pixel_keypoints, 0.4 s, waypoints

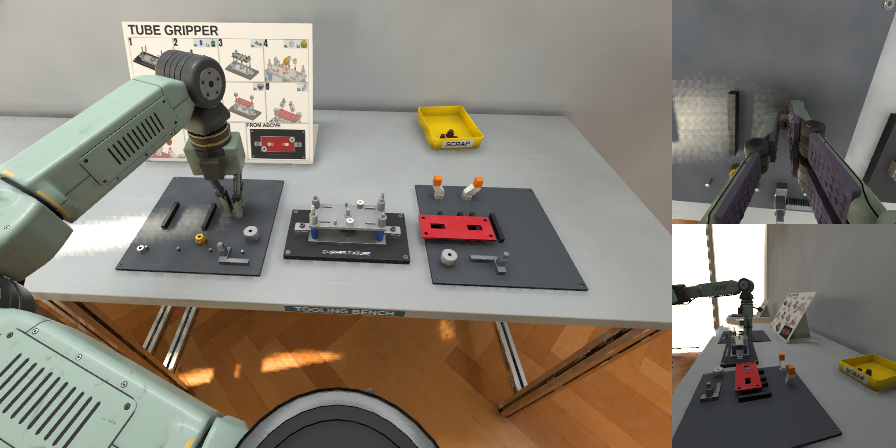R -205 -39 627, 0 68 73, 100 -5 5, 9. Base. Camera 1319, 0 -68 -73

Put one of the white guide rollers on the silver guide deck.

R409362424417448435429447435
